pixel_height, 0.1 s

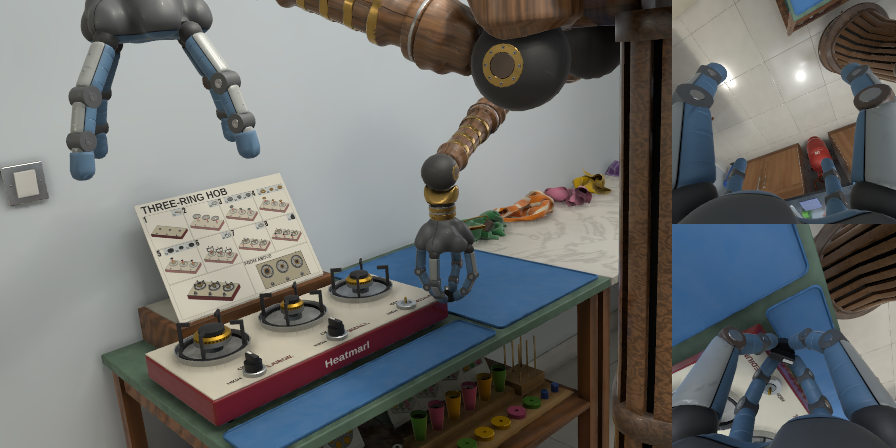R 203 564 1453, 0 100 0, -53 0 -85, 29, tips 0 -26 178, 23 -1 177, 0 23 177, -25 0 178. L -191 80 718, 0 100 0, 51 0 86, 195, tips 0 110 179, 110 0 179, 0 -110 179, -110 0 179. Base. Camera 661, -2 25 97, 100 10 0

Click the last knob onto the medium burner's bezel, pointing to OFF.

R440289104500537500485t500522487i471501482m500469481r531498481 L165143581 B500500500
